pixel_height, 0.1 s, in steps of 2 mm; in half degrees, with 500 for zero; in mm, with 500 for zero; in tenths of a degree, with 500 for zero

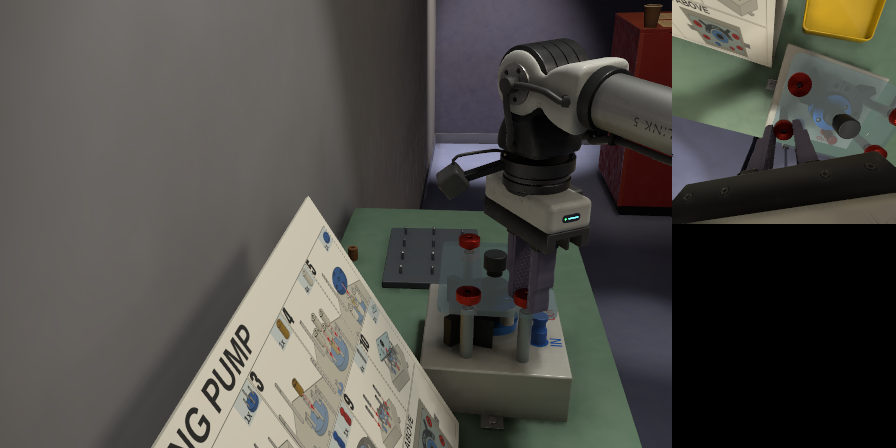R 184 355 609, 0 100 0, -33 0 94, 24. Base. Camera 1348, -2 40 92, 100 5 0

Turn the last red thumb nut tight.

R525291497500554501476 B500500500
